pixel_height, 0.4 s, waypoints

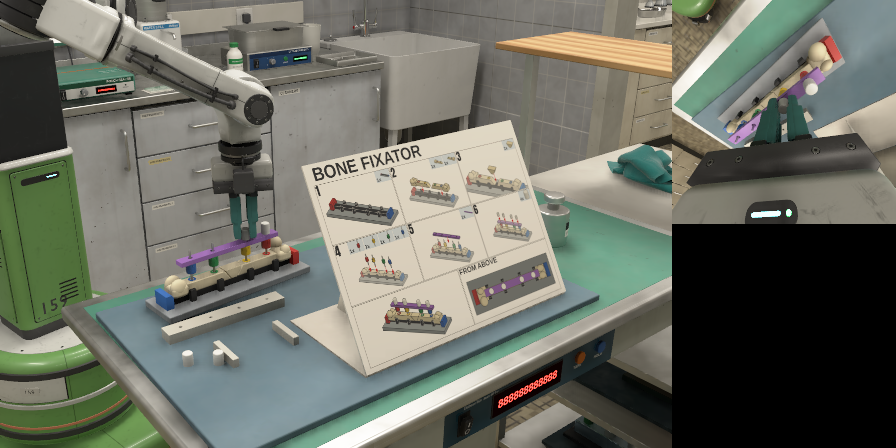R -154 486 1164, 0 100 -1, 98 0 20, 14. Base. Camera 599, 0 38 93, 100 0 0

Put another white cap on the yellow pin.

R244228113500500500512
